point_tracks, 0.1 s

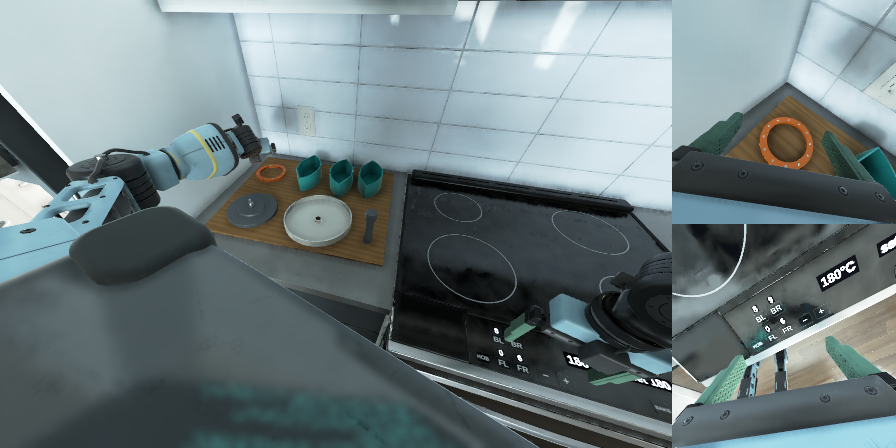R 365 220 379, 0 71 71, 85 38 -37, 110. L -290 -266 827, -17 -18 97, 97 -19 14, 110. Base. Head 32 45. Camera 1438, 0 -71 -71
0: (612.8, 325.7, 0.294)
1: (506.9, 331.4, 0.403)
2: (600.0, 377.0, 0.355)
10: (250.3, 146.1, 0.711)
11: (274.3, 148.4, 0.836)
12: (238.3, 153.4, 0.818)
base: (0.000, 0.000, 0.000)
head: (0.557, 0.784)

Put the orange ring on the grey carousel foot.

0: (613.1, 325.9, 0.294)
1: (507.1, 331.6, 0.403)
2: (600.3, 377.2, 0.355)
10: (249.0, 146.5, 0.710)
11: (272.3, 149.8, 0.837)
12: (236.0, 154.5, 0.815)
head: (0.556, 0.784)
